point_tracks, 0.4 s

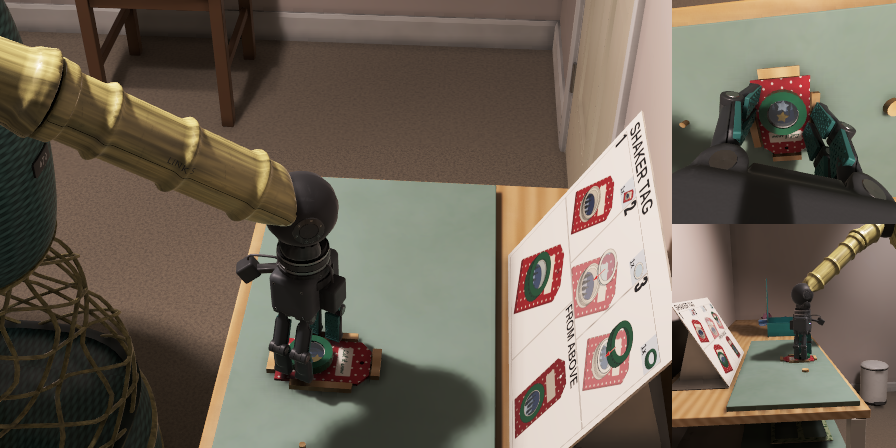R -35 157 1437, 2 76 65, 47 -59 66, 67. Camera 1092, -3 -76 -65
0: (303.9, 277.4, 1.359)
1: (291.1, 367.8, 1.409)
2: (324.0, 323.3, 1.466)

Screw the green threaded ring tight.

0: (305.3, 278.0, 1.359)
1: (318.3, 370.1, 1.406)
2: (299.3, 322.8, 1.469)
